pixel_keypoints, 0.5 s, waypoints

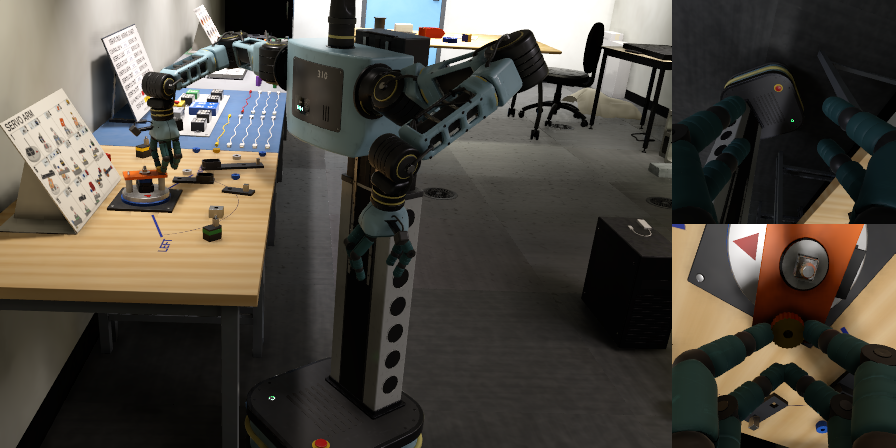R -459 -159 1882, 0 91 42, -58 -34 74, 17, tips 17 -14 129, 19 20 131, -19 5 130, -19 -5 130. L 74 77 1264, -11 85 52, -95 6 -29, 54, tips 19 35 131, 19 -35 131, -19 -35 131, -19 35 131. Base. Camera 674, 6 -93 -37

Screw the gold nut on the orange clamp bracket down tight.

R328349499334414501331411496t502521489i498458472m500466473r500534473 L549479499519564499559559500t500499500i500500500m500500500r500500500 B500500500
